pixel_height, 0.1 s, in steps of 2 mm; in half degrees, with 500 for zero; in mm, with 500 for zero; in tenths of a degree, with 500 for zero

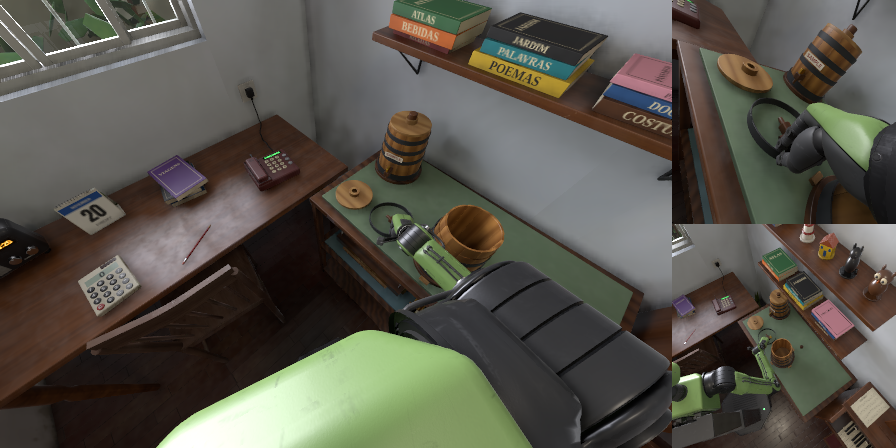R 201 700 406, 1 100 9, 15 -9 99, 0, tips 14 41 124, 24 50 126, 6 53 125, -10 42 57. Base. Camera 1527, 0 84 54, 100 0 0

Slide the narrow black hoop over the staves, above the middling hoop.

R394231426t508540475i493478488m498481488r500500500 B500500500
